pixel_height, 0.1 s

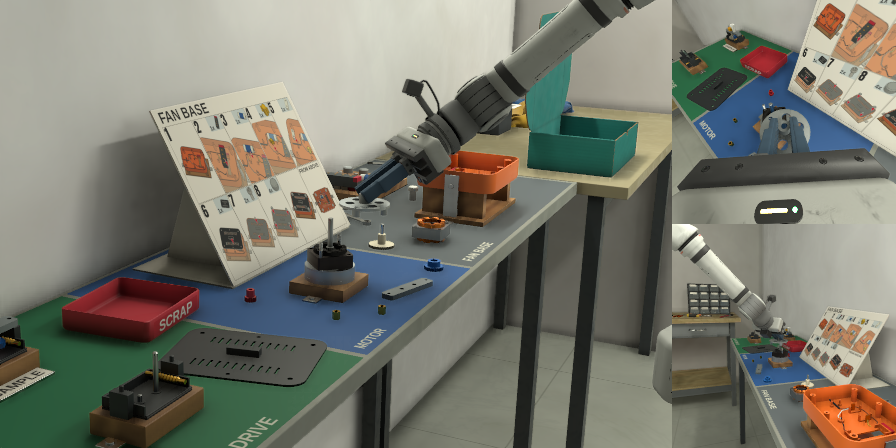R 55 357 1505, -78 57 -27, -33 0 94, 16. Camera 498, 1 26 97, 100 -2 0

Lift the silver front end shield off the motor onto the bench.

R381202119500499499484
